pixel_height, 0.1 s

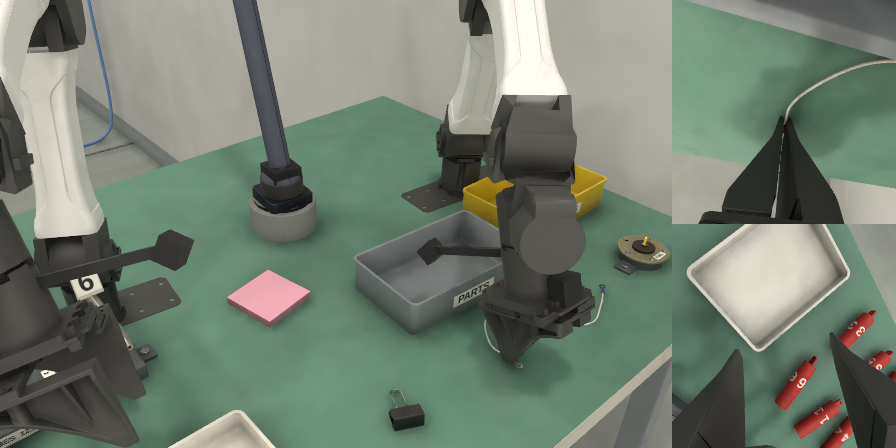R -171 414 371, 33 91 -25, 21 -33 -92, 75. L 192 524 548, 16 95 -27, 80 4 60, 3. Camera 537, 0 54 84, 100 1 0

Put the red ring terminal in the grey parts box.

L507352014499500500497
